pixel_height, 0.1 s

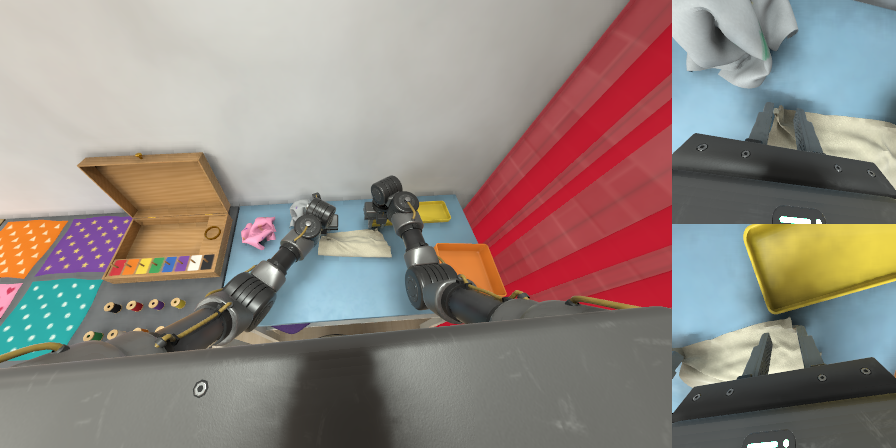R 155 730 470, 0 100 4, 100 0 2, 35. L -50 747 461, -2 95 31, 100 2 1, 30. Base. Head -5 57. Camera 788, 0 84 54, 100 0 0

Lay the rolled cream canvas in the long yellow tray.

R374222074500491499504 L321226062 B500500500 E501500
